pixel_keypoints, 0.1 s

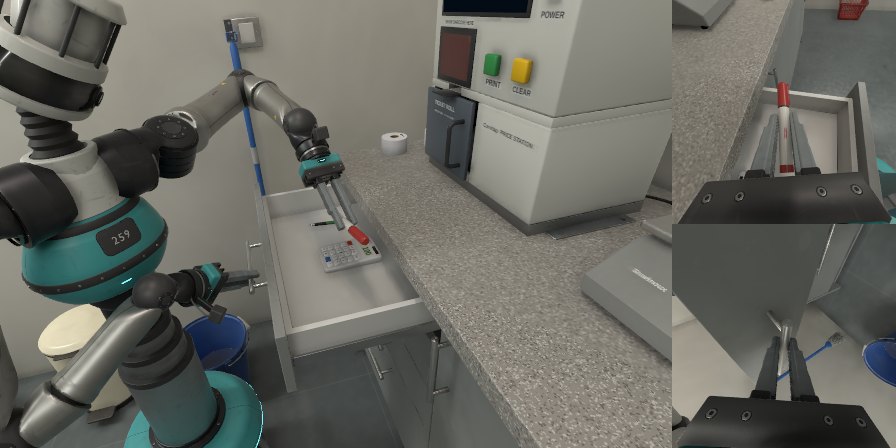R -190 121 821, 52 1 85, -53 79 31, 12. L 19 -5 705, 41 88 -24, -87 30 -39, 16. Camera 551, -7 -85 -52

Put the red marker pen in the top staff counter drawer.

R370590499416574501413585497 L476431530493510532503506522
